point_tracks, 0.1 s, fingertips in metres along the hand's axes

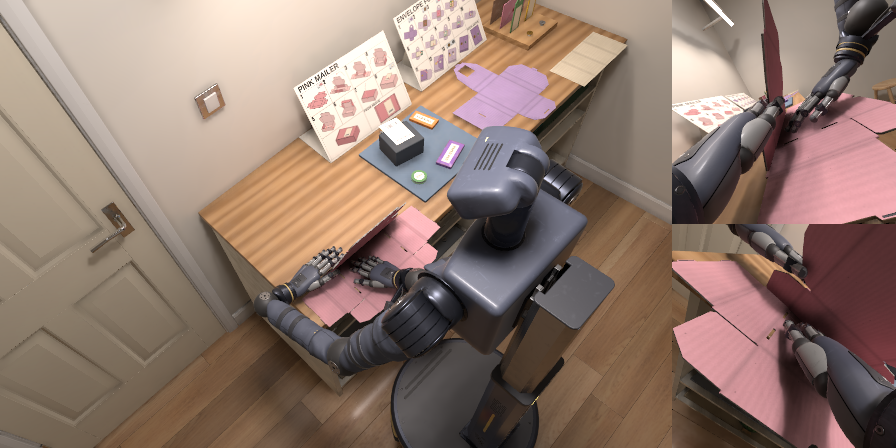R 130 201 1554, -3 48 87, -76 -57 29, 32, tips 56 104 74, 27 144 95, 4 157 98, -18 146 96, -40 123 85. L -16 180 1545, 66 17 73, -44 88 19, 30, tips 56 -104 74, 27 -144 96, 4 -154 102, -18 -145 97, -39 -120 88. Base. Camera 2184, -11 -57 -82
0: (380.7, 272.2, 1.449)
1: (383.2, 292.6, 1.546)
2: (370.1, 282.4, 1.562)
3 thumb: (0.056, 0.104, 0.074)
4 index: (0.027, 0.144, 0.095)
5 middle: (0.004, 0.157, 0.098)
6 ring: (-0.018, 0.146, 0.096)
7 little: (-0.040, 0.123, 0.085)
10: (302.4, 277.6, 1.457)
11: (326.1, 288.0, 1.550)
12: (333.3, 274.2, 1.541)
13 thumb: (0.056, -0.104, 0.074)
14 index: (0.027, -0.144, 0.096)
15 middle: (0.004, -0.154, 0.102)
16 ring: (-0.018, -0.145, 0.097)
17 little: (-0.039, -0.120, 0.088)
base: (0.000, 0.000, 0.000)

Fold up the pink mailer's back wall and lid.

0: (379.1, 273.4, 1.468)
1: (383.5, 294.3, 1.561)
2: (374.3, 287.9, 1.575)
3 thumb: (0.055, 0.104, 0.075)
4 index: (0.026, 0.137, 0.103)
5 middle: (0.009, 0.133, 0.119)
6 ring: (-0.017, 0.131, 0.111)
7 little: (-0.039, 0.122, 0.086)
10: (306.6, 284.6, 1.453)
11: (328.6, 293.1, 1.551)
12: (336.0, 279.8, 1.540)
13 thumb: (0.055, -0.104, 0.075)
14 index: (0.030, -0.142, 0.097)
16 ring: (-0.017, -0.145, 0.098)
17 little: (-0.040, -0.123, 0.085)
